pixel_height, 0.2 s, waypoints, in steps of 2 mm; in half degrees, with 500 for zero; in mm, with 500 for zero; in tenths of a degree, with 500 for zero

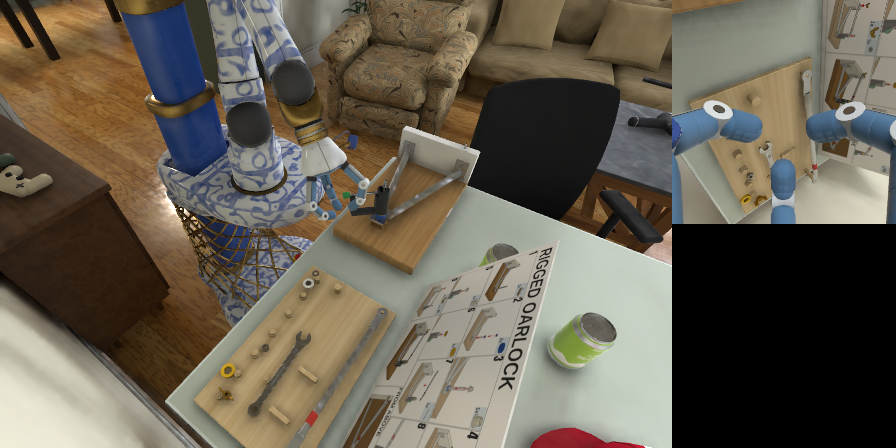R 21 478 467, 36 83 -43, 21 -52 -83, 34, tips 0 -25 132, 22 12 132, -22 12 132. Base. Camera 1407, 1 74 67, 100 -2 0

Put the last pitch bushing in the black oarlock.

R329228455506511506501t500500500i500500500m500500500
